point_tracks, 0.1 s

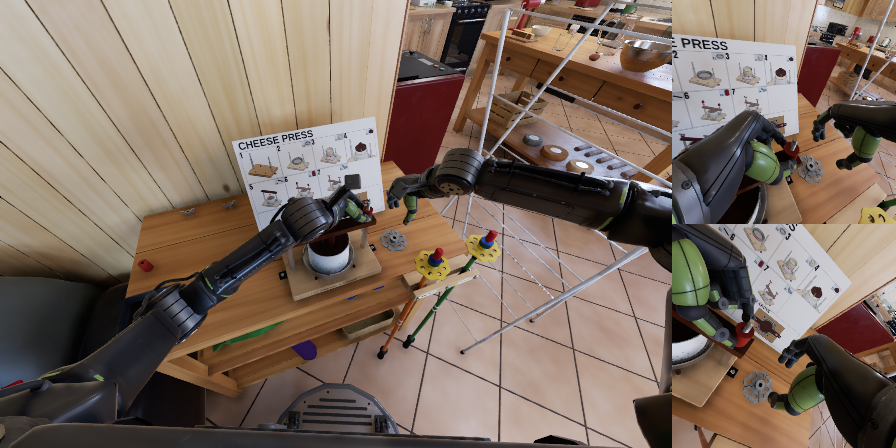R 167 -31 625, 2 65 76, -34 -71 62, 47, tips 15 16 124, 24 78 125, 7 78 126, -10 40 66, -21 39 60. L 71 -27 600, 70 34 63, 21 74 -64, 9, tips 16 -29 124, 16 -62 125, 6 -45 63, -10 -43 55, -22 -42 51. Base. Head 2 49. Camera 603, 0 -66 -75
0: (409.0, 173.4, 0.534)
1: (406.1, 219.9, 0.604)
2: (393.0, 202.5, 0.646)
3: (0.015, 0.016, 0.124)
4: (0.024, 0.078, 0.125)
5: (0.007, 0.078, 0.126)
6: (-0.010, 0.040, 0.066)
7: (-0.021, 0.039, 0.060)
10: (328.8, 191.9, 0.525)
11: (365.1, 216.3, 0.591)
12: (361.8, 207.9, 0.609)
13: (0.016, -0.029, 0.124)
14: (0.016, -0.062, 0.125)
15: (0.006, -0.045, 0.063)
16: (-0.010, -0.043, 0.055)
17: (-0.022, -0.042, 0.051)
base: (0.000, 0.000, 0.000)
head: (0.034, 0.852)

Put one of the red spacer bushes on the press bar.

0: (409.0, 173.4, 0.535)
1: (406.2, 219.9, 0.604)
2: (393.0, 202.4, 0.646)
10: (328.7, 191.9, 0.525)
11: (364.5, 215.0, 0.594)
12: (362.2, 209.3, 0.607)
13: (0.015, -0.029, 0.124)
14: (0.016, -0.061, 0.125)
16: (-0.011, -0.044, 0.055)
head: (0.031, 0.851)
